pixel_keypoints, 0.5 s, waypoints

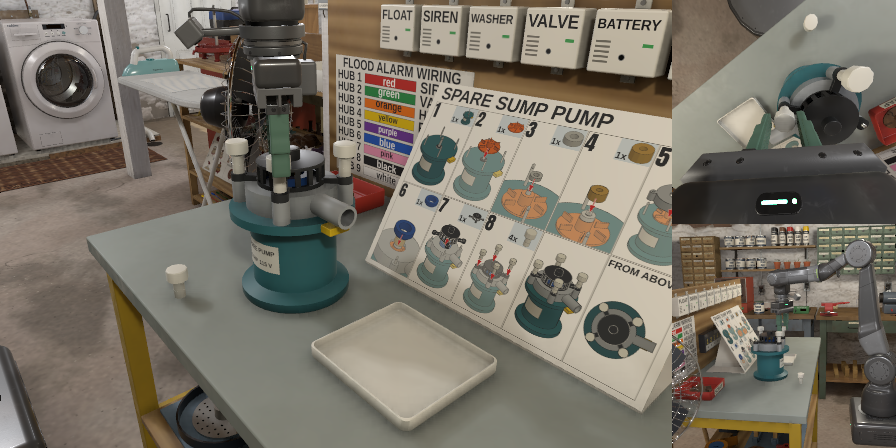R -67 -75 619, 1 91 41, -18 -40 90, 36. Base. Camera 396, -1 -91 -41

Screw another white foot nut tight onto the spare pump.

R437246500445412511442396489 B500500500
